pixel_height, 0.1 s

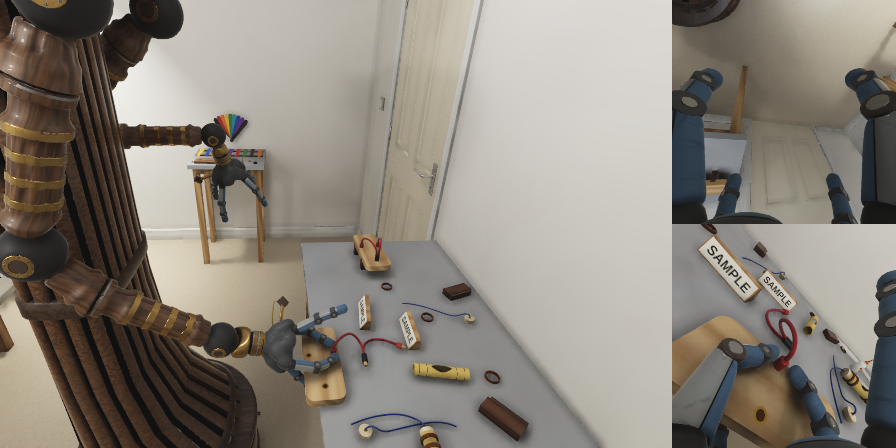R 31 722 689, 95 24 17, 18 0 -98, 24, tips 0 -22 178, 138 0 164, 0 22 178, -139 0 163. L -343 567 1289, 19 94 29, -94 8 34, 195, tips 0 110 179, 110 0 179, 0 -110 179, -110 0 179. Base. Camera 757, 3 45 89, 100 -6 0

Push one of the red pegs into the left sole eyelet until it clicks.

R330349037498501512501t500499501i507500495m500500500r494500495 L239198190m500500500 B500500500
